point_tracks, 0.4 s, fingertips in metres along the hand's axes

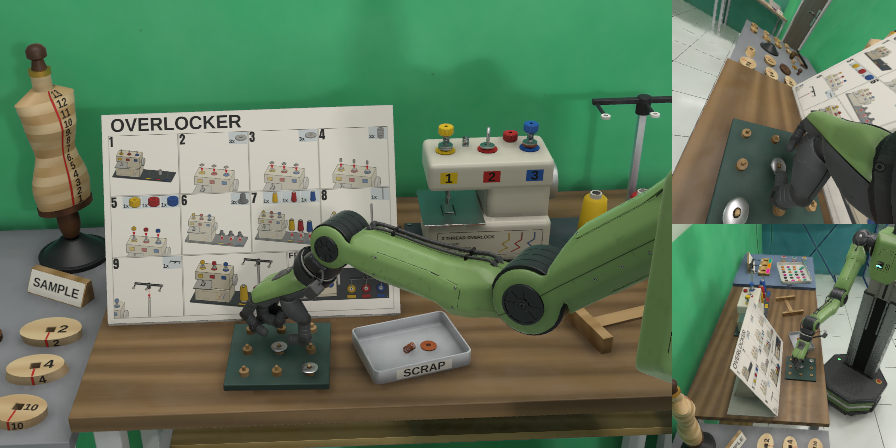R -87 178 1390, 3 87 49, -89 -19 40, 19, tips 17 23 106, 17 71 107, 7 43 74, -10 40 66. Base. Camera 856, -3 -87 -48
0: (272.6, 273.2, 1.332)
1: (289.0, 343.4, 1.382)
2: (266.4, 337.1, 1.398)
3 thumb: (0.017, 0.023, 0.106)
4 index: (0.017, 0.071, 0.107)
5 middle: (0.007, 0.043, 0.074)
6 ring: (-0.010, 0.040, 0.066)
base: (0.000, 0.000, 0.000)

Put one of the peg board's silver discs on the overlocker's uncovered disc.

0: (274.0, 281.6, 1.339)
1: (290.5, 351.4, 1.389)
2: (267.3, 344.7, 1.405)
3 thumb: (0.017, 0.022, 0.106)
4 index: (0.016, 0.072, 0.107)
